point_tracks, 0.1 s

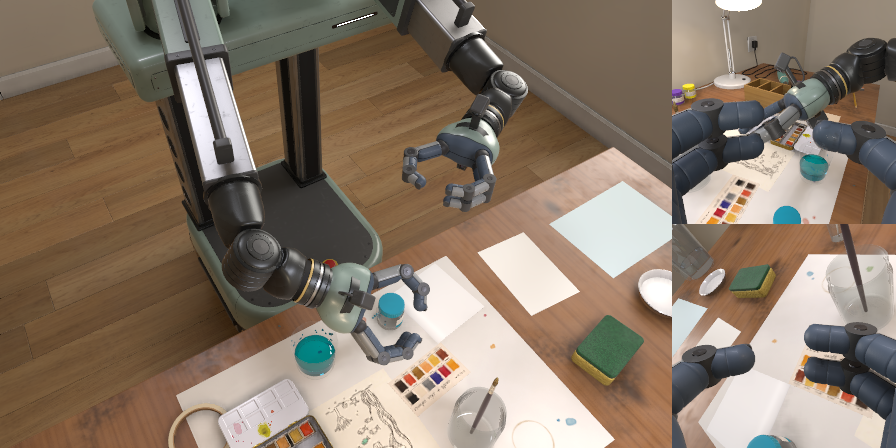R 113 137 751, 89 38 26, -33 92 -22, 29, tips 0 -26 129, 12 20 131, -12 20 131. L 132 -41 755, -53 66 -52, -85 -40 35, 29, tips 0 26 129, 12 -20 130, -12 -20 130. Camera 798, 0 -65 -76
0: (340.2, 294.1, 0.720)
1: (424.9, 307.5, 0.756)
2: (414.0, 342.7, 0.746)
3: (0.000, -0.026, 0.129)
4: (0.012, 0.020, 0.131)
5: (-0.012, 0.020, 0.131)
10: (469.2, 140.6, 0.818)
11: (416.7, 185.9, 0.763)
12: (449.6, 199.7, 0.746)
13: (0.000, 0.026, 0.129)
14: (0.012, -0.020, 0.130)
15: (-0.012, -0.020, 0.130)

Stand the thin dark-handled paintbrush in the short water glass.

0: (342.2, 303.9, 0.733)
1: (430.6, 320.0, 0.749)
2: (421.6, 352.1, 0.735)
3: (0.000, -0.021, 0.129)
4: (0.012, 0.018, 0.130)
5: (-0.012, 0.018, 0.130)
10: (471.1, 135.6, 0.808)
11: (419.3, 179.5, 0.750)
12: (450.8, 192.7, 0.734)
13: (0.000, 0.021, 0.128)
